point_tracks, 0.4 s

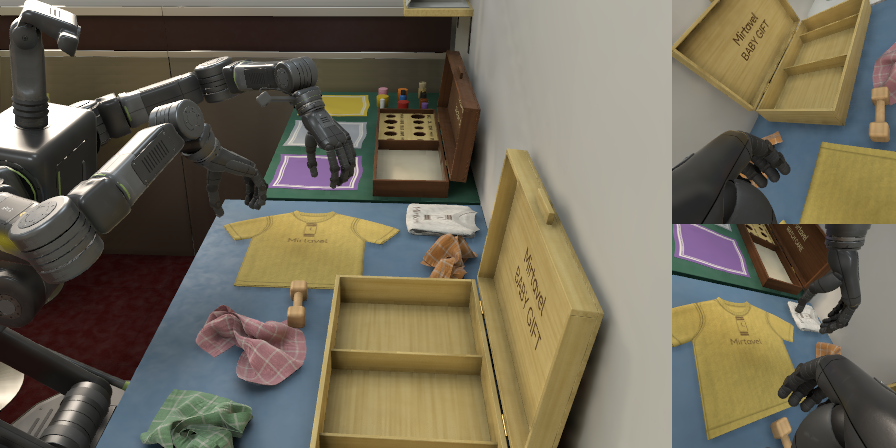R -197 -37 1273, 1 89 46, 78 -30 55, 51, tips 15 14 124, 21 80 125, 4 80 125, -12 81 122, -27 83 109. L -24 -102 1397, 1 88 48, -66 -35 66, 52, tips 15 -13 124, 21 -80 126, 4 -80 125, -12 -81 122, -27 -83 109. Base. Camera 1561, -1 -88 -47
0: (228.3, 146.1, 1.217)
1: (217.7, 209.4, 1.254)
2: (249.3, 199.0, 1.293)
3: (0.015, 0.014, 0.124)
4: (0.021, 0.080, 0.125)
5: (0.004, 0.080, 0.125)
6: (-0.012, 0.081, 0.122)
7: (-0.027, 0.083, 0.109)
10: (322.8, 121.8, 1.340)
11: (312.8, 170.3, 1.421)
12: (334.9, 180.6, 1.373)
13: (0.015, -0.013, 0.124)
14: (0.021, -0.080, 0.126)
15: (0.004, -0.080, 0.125)
16: (-0.012, -0.081, 0.122)
17: (-0.027, -0.083, 0.109)
base: (0.000, 0.000, 0.000)

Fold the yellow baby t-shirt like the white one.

0: (232.1, 166.4, 1.258)
1: (222.7, 227.8, 1.292)
2: (251.1, 215.8, 1.336)
10: (335.1, 150.6, 1.322)
11: (326.1, 197.9, 1.405)
12: (345.8, 210.1, 1.353)
16: (-0.012, -0.080, 0.122)
